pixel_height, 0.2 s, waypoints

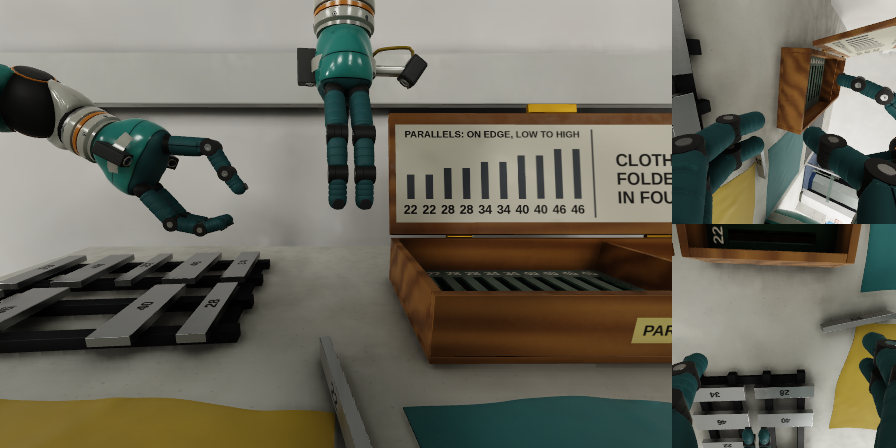R 6 23 307, -1 100 0, 9 0 -100, 126, tips 0 -73 145, 12 72 147, -12 72 146. L -136 46 342, 87 48 2, 48 -87 2, 31, tips 0 25 145, 12 -24 147, -12 -24 146. Base. Head 0 12. Camera 184, 0 21 98, 100 0 0

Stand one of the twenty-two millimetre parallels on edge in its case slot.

R342191155500498500500t500499500i500503500m500502500 L212205132499499517501t500500500i500500500m500500500 B500500500 E501500
